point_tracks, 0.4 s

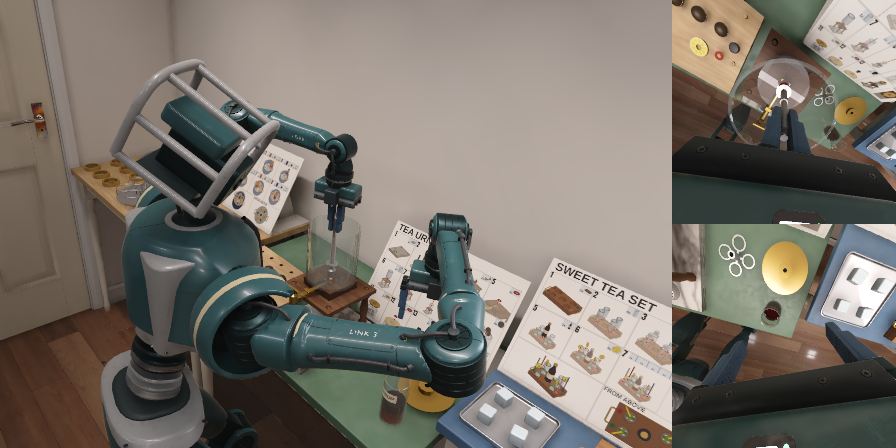R 196 196 1020, -7 89 46, 96 19 -22, 110. L -2 6 1262, -7 89 46, 89 27 -38, 9. Base. Camera 907, 7 -89 -45
0: (439.5, 268.8, 0.964)
1: (398.7, 310.4, 1.034)
2: (461.4, 325.3, 1.005)
10: (337.7, 182.0, 1.208)
11: (339.4, 226.8, 1.257)
12: (329.2, 223.8, 1.268)
base: (0.000, 0.000, 0.000)

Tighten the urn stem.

0: (439.6, 268.7, 0.965)
1: (398.7, 310.3, 1.034)
2: (461.5, 325.2, 1.005)
10: (337.5, 181.9, 1.208)
11: (335.0, 227.1, 1.254)
12: (333.4, 223.5, 1.271)
